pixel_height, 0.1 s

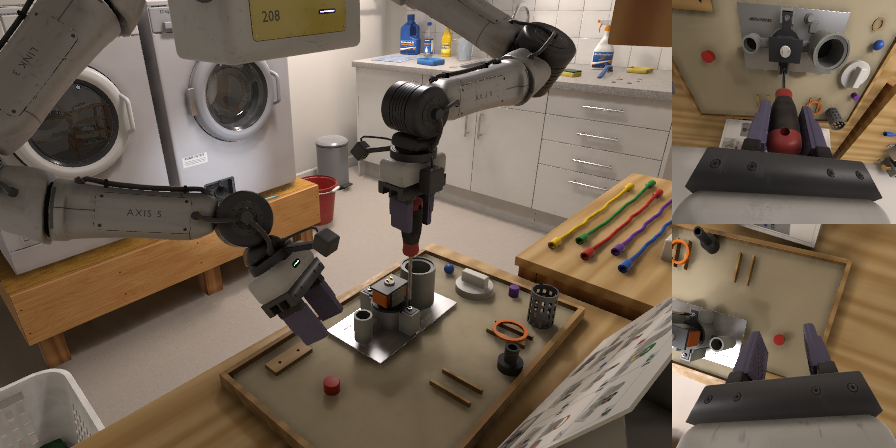R -37 407 543, 56 80 -21, -35 0 -94, 46. L 106 332 701, 0 100 0, 78 0 62, 32. Base. Camera 570, -2 43 90, 100 4 0

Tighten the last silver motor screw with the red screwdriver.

R320320163 L409218238500442499468 B500500500
